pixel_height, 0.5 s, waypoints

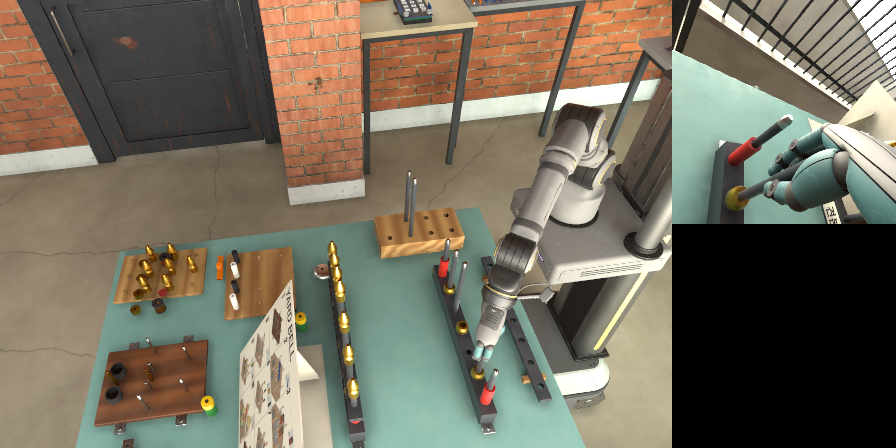R 248 928 504, 0 100 -1, -54 -1 -84, 4, tips 14 31 105, 20 48 105, 5 47 106. Base. Camera 1070, -4 73 68, 100 5 0

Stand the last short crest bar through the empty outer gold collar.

R484351142500500500506t500496501i500504500m500504500 B500500500
